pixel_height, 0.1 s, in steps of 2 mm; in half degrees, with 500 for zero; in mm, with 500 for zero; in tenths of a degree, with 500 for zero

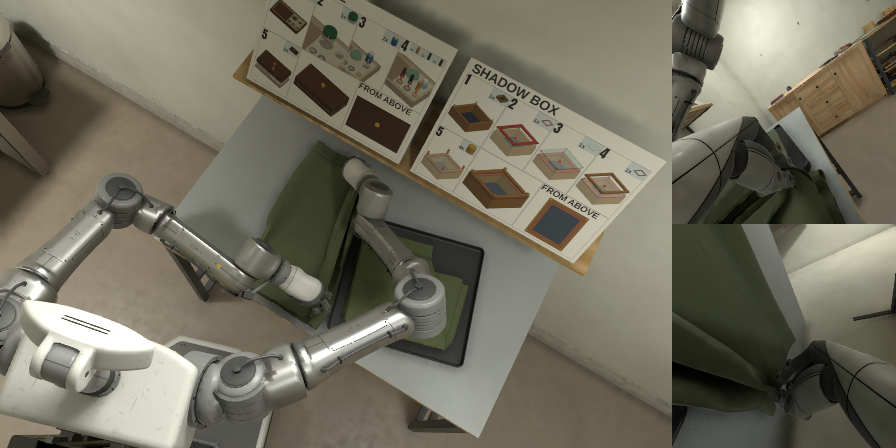R 196 1479 679, 41 82 40, -72 3 69, 0, tips 19 52 131, 29 62 136, 7 55 133, -11 55 131. L 66 1462 294, 33 93 -16, -84 37 40, 0, tips 17 -40 136, 25 -54 136, 10 -56 137, -11 -51 131. Base. Camera 2322, 7 94 34, 100 -8 0

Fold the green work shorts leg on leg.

R362174421500500500501t502522489i493480491m500497498r500501500 L315307430t505461482i495520491m496514493r500500500 B500500500
